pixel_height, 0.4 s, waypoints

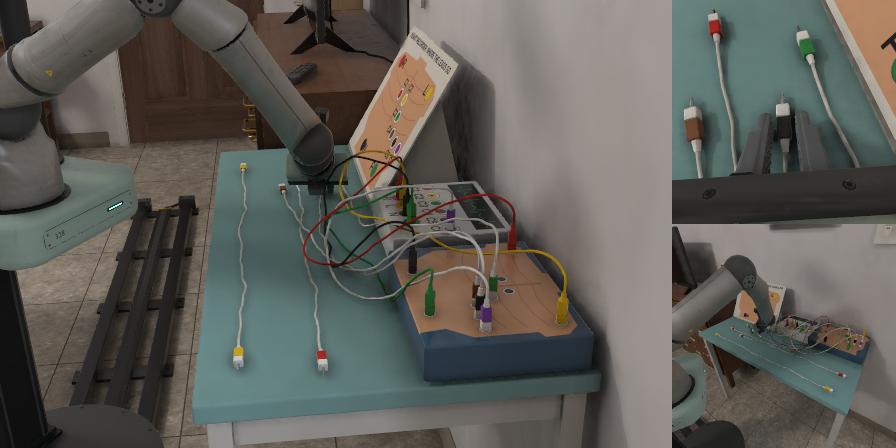R -42 550 1475, 6 64 77, 100 0 -7, 19. Base. Camera 567, -1 39 92, 100 3 0

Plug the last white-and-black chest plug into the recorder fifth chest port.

R322183021500500500481 B500500500
